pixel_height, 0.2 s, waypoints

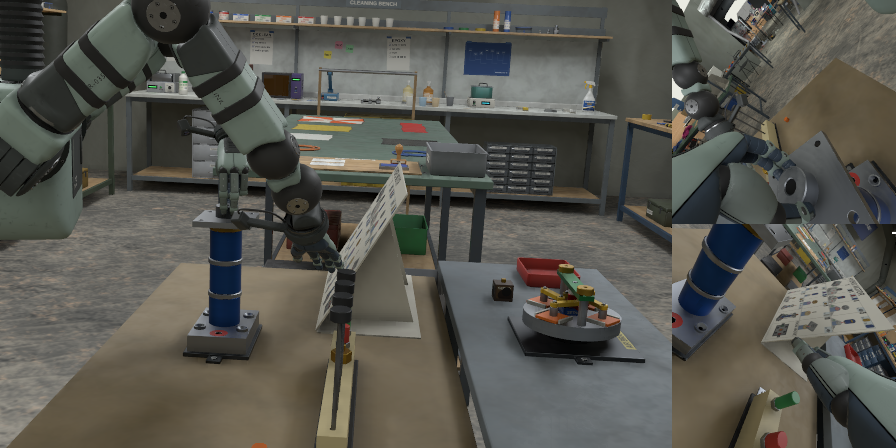R -28 360 1170, 0 100 0, 31 0 95, 25, tips 46 87 62, 22 120 81, 4 128 85, -14 121 82. L -172 262 1320, 0 100 -1, -21 1 98, 30, tips 13 -17 105, 20 -60 105, 5 -59 105, -9 -36 47. Base. Camera 502, 1 21 98, 100 -4 0

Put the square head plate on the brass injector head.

R306291142500500500499t500500500i500500500m500500500r500500500 L226208236500500500485t501477494i498512497m500511496r500501499 B500500500
